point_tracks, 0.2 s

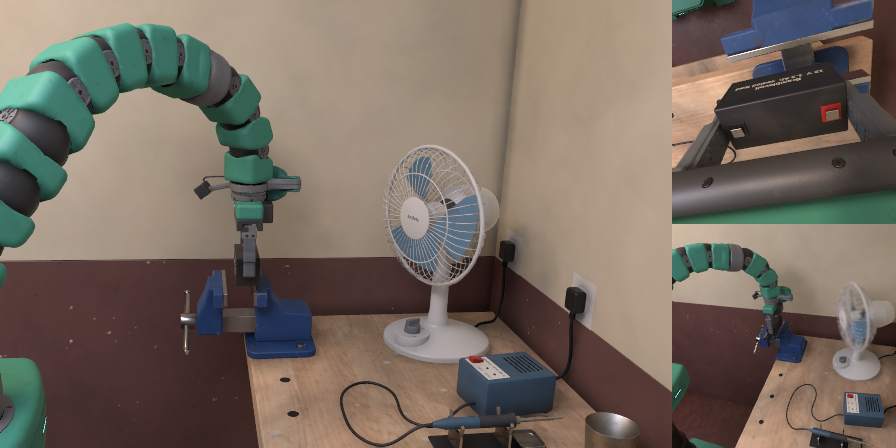R -165 70 1371, -4 97 25, -17 -25 95, 97. Camera 1465, 4 -97 -25
0: (247.4, 197.7, 1.341)
1: (248.4, 270.1, 1.315)
2: (244.9, 251.4, 1.426)

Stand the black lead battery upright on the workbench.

0: (263.7, 201.9, 1.306)
1: (265.0, 275.4, 1.284)
2: (260.4, 257.5, 1.386)
